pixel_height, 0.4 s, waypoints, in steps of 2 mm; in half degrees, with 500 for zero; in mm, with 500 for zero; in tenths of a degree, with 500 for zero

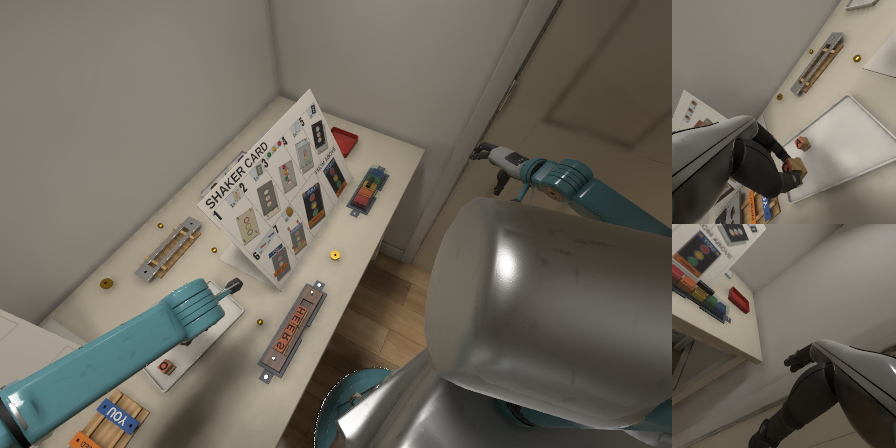R 432 598 560, 5 92 38, -46 -32 83, 96, tips 15 -12 123, 21 106 124, 4 106 125. L -281 636 137, -3 97 -24, 93 -7 -37, 6, tips 15 -31 124, 16 -61 126, 7 -44 65. Base. Camera 1528, 4 84 54, 100 -4 0

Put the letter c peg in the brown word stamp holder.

R485172465t500500500i500500500m500500500 L190331448517564496494t501489497i501510496m500500498 B500500500
